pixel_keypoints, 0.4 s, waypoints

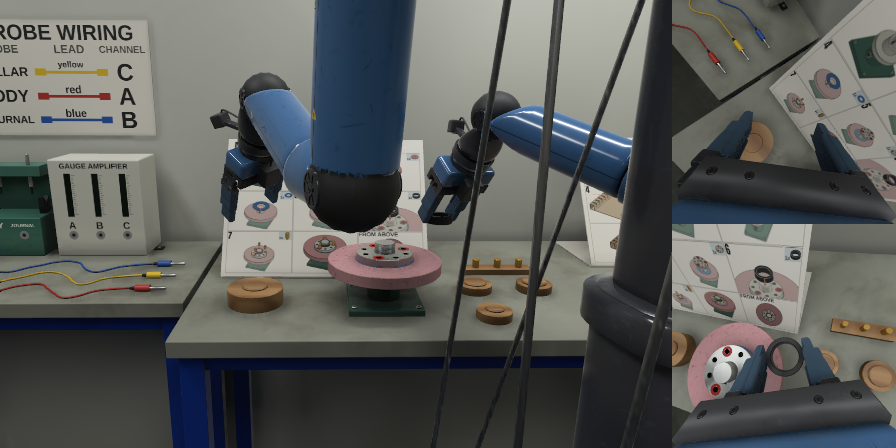R 188 -21 976, -26 65 72, 92 -6 38, 49. L -154 -38 959, -21 68 70, 72 -37 59, 84. Base. Camera 379, 1 -97 -25

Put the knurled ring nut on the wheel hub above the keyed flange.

R590415455546491450571485457 L422390500 B500500500
